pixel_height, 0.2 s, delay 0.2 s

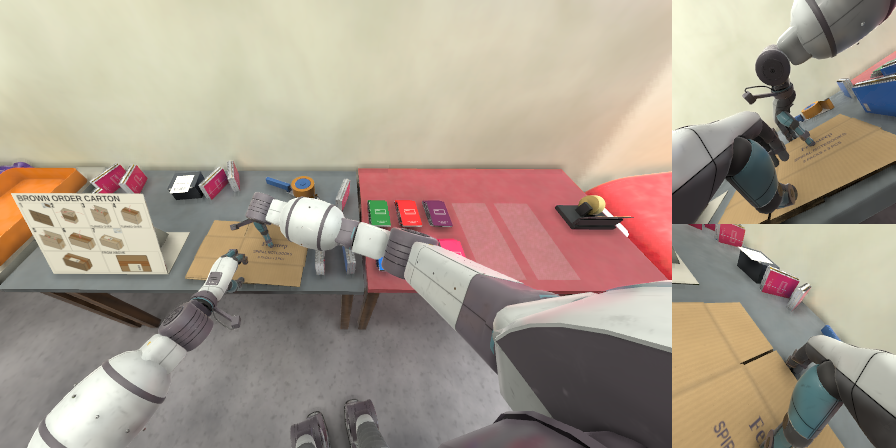R -285 744 555, 3 100 -5, -40 6 92, 119, tips 22 -11 152, 30 130 153, 6 130 154. L -321 698 353, 1 87 50, -2 50 -87, 40, tips 21 -28 153, 30 -88 155, 6 -88 154. Base. Head -14 52. Camera 768, 0 78 62, 100 0 0

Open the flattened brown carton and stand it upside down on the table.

R266232013497499499500t499503501i500499500m501503500 L242277037500500500500t500499500i500500500m500500500 B500500500 E499500
